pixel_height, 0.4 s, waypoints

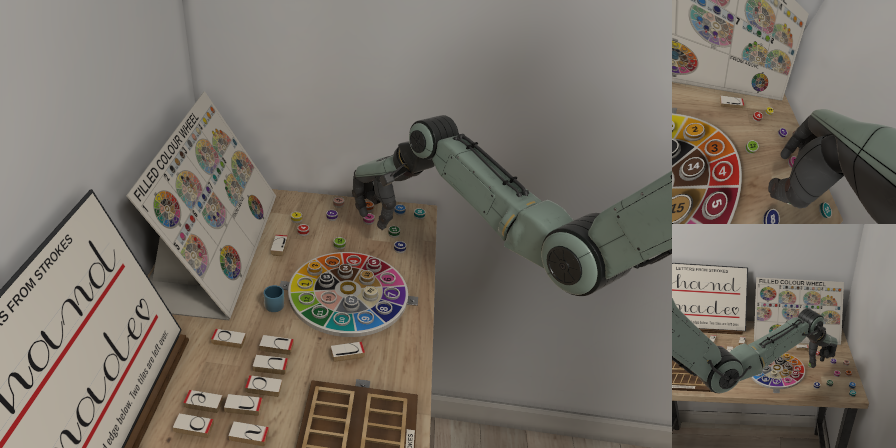R 92 734 1042, 0 100 -1, -62 0 78, 21, tips 19 28 148, 20 84 150, 8 52 86, -14 49 78. Base. Camera 815, 1 59 81, 100 -2 0

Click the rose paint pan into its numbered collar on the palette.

R369201063501520500499t500501501i500499500m500500503r500499502 B500500500
